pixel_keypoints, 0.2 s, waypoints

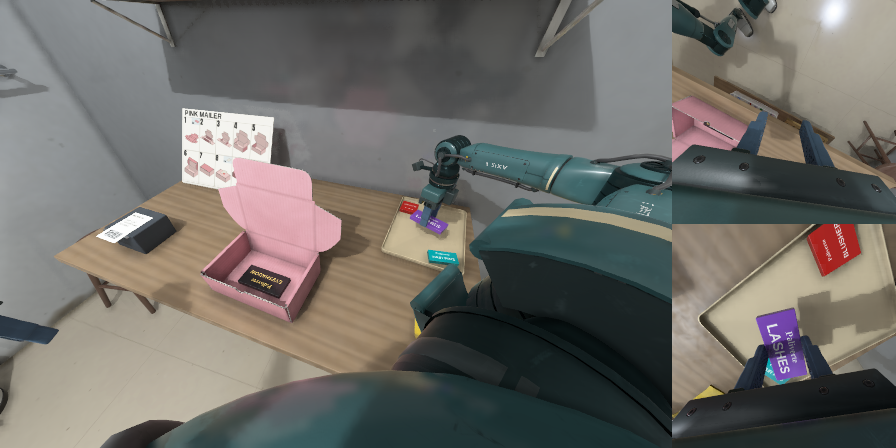R 277 -19 669, 1 73 68, 71 -49 51, 47. L -457 164 335, 21 62 75, -97 5 23, 46. Base. Head -40 41. Camera 515, 0 -75 -66

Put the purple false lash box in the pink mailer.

R593448419576510428586495426 L102620500 B500500500
